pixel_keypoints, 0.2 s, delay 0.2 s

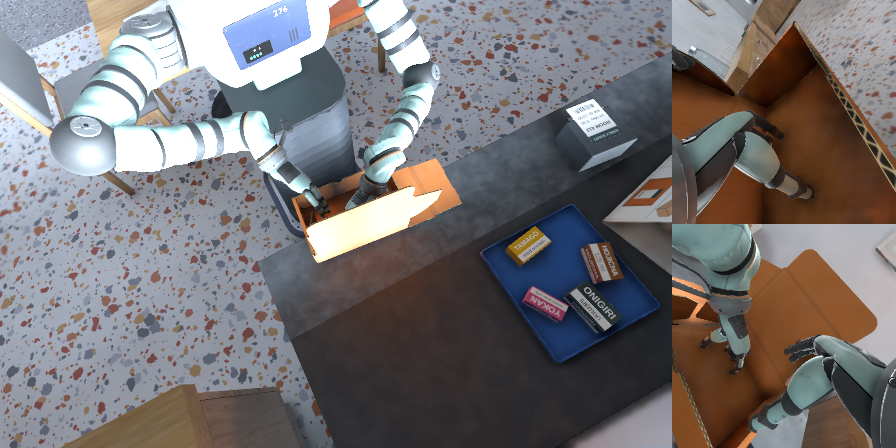R -57 -55 855, 27 52 81, 64 54 -56, 81, tips 13 -10 103, 19 91 103, 4 90 105. L 60 -14 966, 18 44 88, 72 -67 19, 49, tips 11 4 105, 12 -79 105, 5 -38 53. Base. Camera 1682, -12 -38 -92

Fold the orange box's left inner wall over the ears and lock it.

R444403510450437509481461520t500501500i499499501m500500500 L517458512530482509515503512t502485502i502514501m500500500 B500500500
